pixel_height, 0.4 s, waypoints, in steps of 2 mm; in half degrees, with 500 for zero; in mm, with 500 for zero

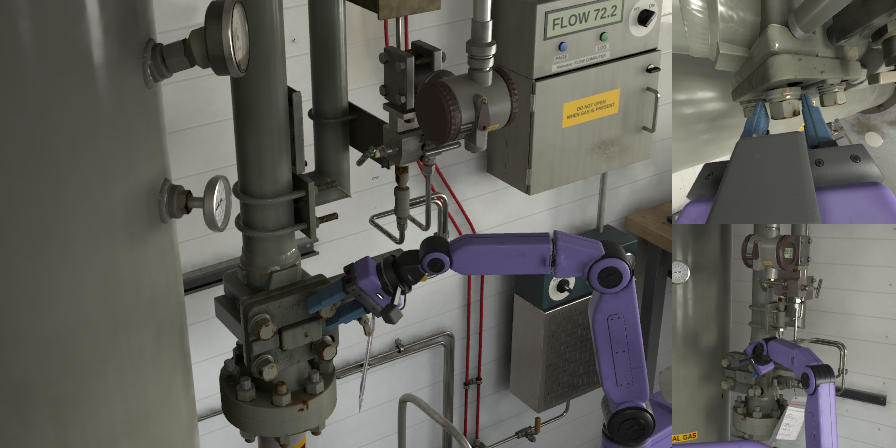R -49 971 1579, -84 53 12, 54 78 32, 43. Camera 2285, -1 46 89, 100 3 0

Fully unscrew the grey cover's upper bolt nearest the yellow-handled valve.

R323311657500500500487
